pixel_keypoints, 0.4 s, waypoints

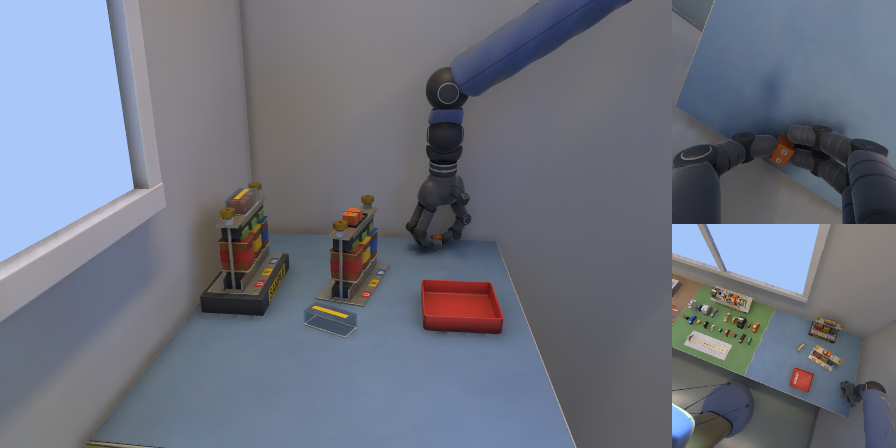R 240 45 1244, 3 89 45, -91 21 -35, 12, tips 0 -20 158, 15 14 159, -15 17 161. Base. Camera 1322, -1 -94 -34

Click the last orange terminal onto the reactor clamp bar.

R604458500604526498597529502t500520489i500485493m500481489 B500500500
